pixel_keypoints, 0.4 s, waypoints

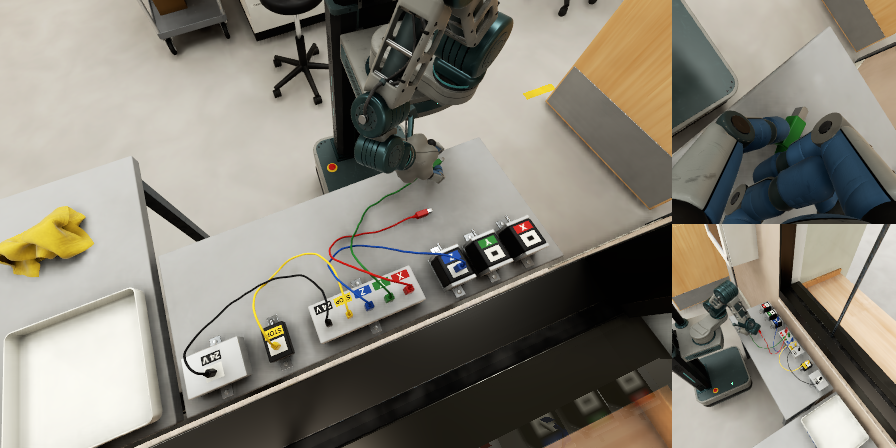R 239 -154 782, 61 -7 79, 53 78 -34, 8, tips 0 -7 157, -17 0 122, 0 20 159, 23 0 93. Base. Camera 717, -4 -38 -92

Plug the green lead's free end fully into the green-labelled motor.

R608361369604393409610402412t500517490i493500485m500477487r501500505 B500500500
